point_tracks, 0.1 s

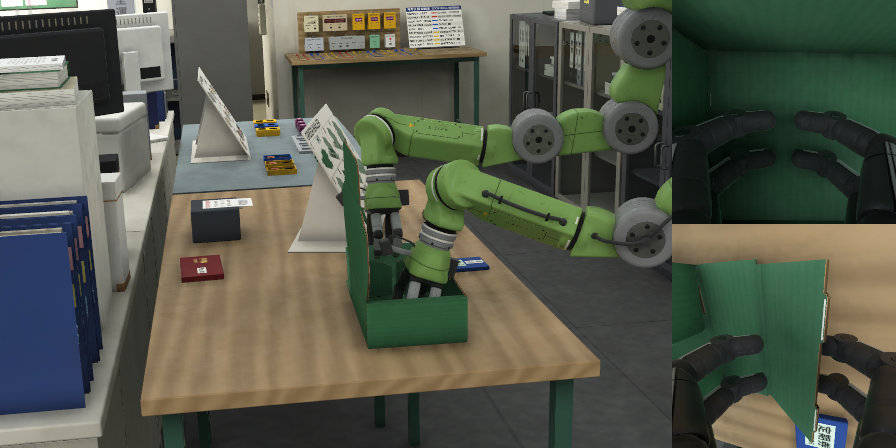R 97 68 1917, 5 100 -2, -8 3 100, 30, tips 19 -23 131, 18 23 131, -18 23 131, -18 -23 131. L 119 172 1655, -30 93 21, -9 -25 96, 13, tips 19 15 131, 18 -14 130, -18 -14 130, -18 14 130. Base. Camera 605, -4 -97 -26
0: (381.0, 196.9, 1.920)
1: (385.9, 257.9, 1.892)
2: (382.5, 257.7, 1.943)
3: (0.019, -0.023, 0.131)
4: (0.018, 0.023, 0.131)
5: (-0.018, 0.023, 0.131)
6: (-0.018, -0.023, 0.131)
10: (428.0, 259.2, 1.629)
11: (403.5, 320.8, 1.671)
12: (406.6, 327.8, 1.639)
13: (0.019, 0.015, 0.131)
14: (0.018, -0.014, 0.130)
15: (-0.018, -0.014, 0.130)
16: (-0.018, 0.014, 0.130)
base: (0.000, 0.000, 0.000)

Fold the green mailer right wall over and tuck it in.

0: (382.3, 195.3, 1.905)
1: (386.0, 257.3, 1.883)
2: (382.8, 256.1, 1.931)
3: (0.019, -0.021, 0.131)
4: (0.018, 0.024, 0.131)
5: (-0.018, 0.024, 0.131)
6: (-0.018, -0.018, 0.131)
10: (428.8, 267.3, 1.633)
11: (404.2, 328.6, 1.675)
12: (407.4, 335.7, 1.642)
14: (0.018, -0.015, 0.130)
15: (-0.018, -0.025, 0.138)
16: (-0.018, 0.029, 0.139)
